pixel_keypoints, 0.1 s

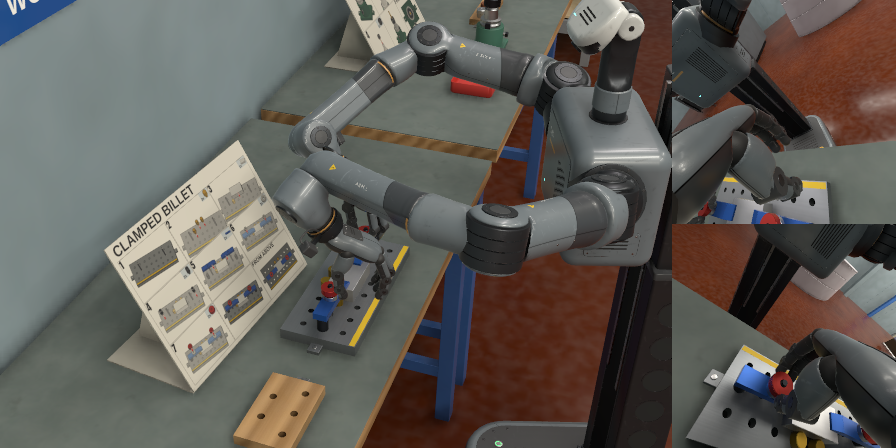R 60 12 1892, 1 82 57, 88 26 -40, 23, tips 10 27 122, 25 67 125, 6 67 124, -14 60 121. L 44 118 1641, 0 83 57, -99 8 -13, 46, tips 17 -15 123, 26 -78 124, 6 -78 125, -15 -78 121. Camera 2025, -1 -83 -56

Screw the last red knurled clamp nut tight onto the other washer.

R528431502522503501534509502t514529490i498479493m500489496r500500500 L525514501503599501543594501t500500500i500500500m500499500r500500500
